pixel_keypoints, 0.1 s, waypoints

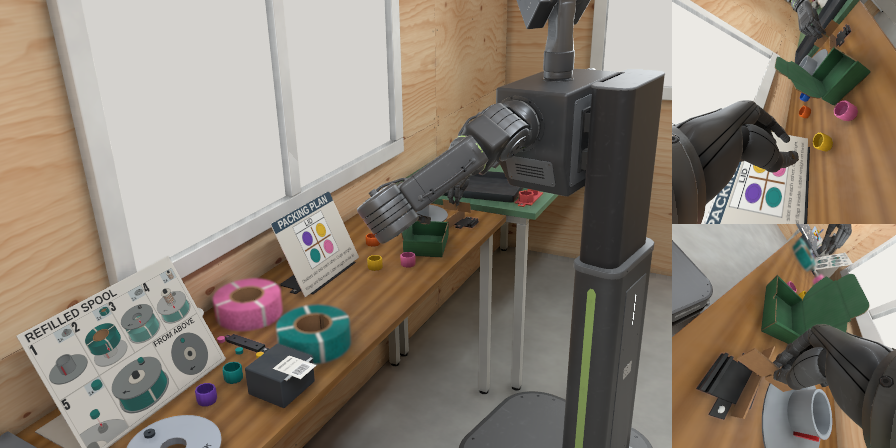R 387 -73 2166, -7 87 49, -68 32 -66, 0, tips 11 34 104, 20 43 105, 5 45 105, -9 36 47, -18 35 43. L 132 17 1791, -23 74 62, -6 63 -77, 7, tips 13 -25 104, 13 -53 105, 5 -37 63, -8 -34 56, -18 -33 50. Base. Camera 871, -7 -92 -38

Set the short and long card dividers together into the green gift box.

R624414501619463501617466500t504521490i497489495m499489494r500500500l501499501 L562456500548513500548503500t500500500i500500500m500500499r500500500l500500500 B500500500
